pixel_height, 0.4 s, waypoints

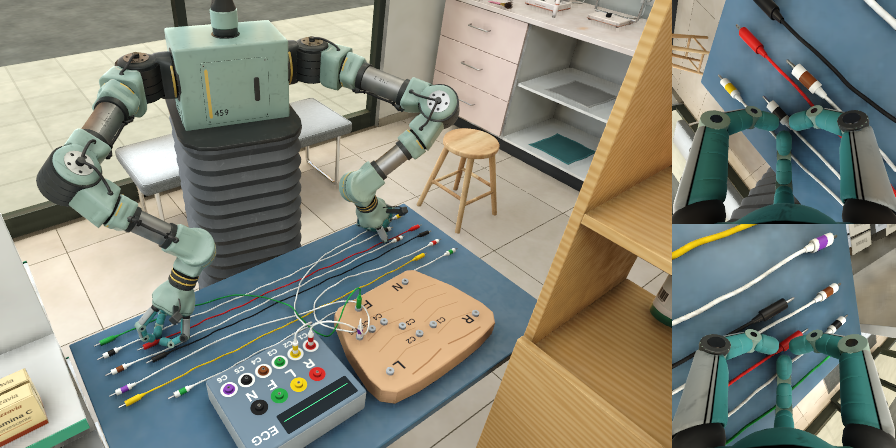R -367 918 748, -40 84 -37, -90 -28 35, 14, tips 0 -15 132, 13 8 131, -13 8 131. L 168 918 1170, 37 86 35, 28 26 -92, 14, tips 0 15 132, 13 -8 131, -13 -7 131. Base. Camera 929, 2 61 79, 100 -4 0

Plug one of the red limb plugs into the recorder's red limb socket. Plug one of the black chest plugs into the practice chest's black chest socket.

R155342004500500500502t500499501i501500501m499500501 L381231003500500500503t500501501i501499501m500500501 B500500500
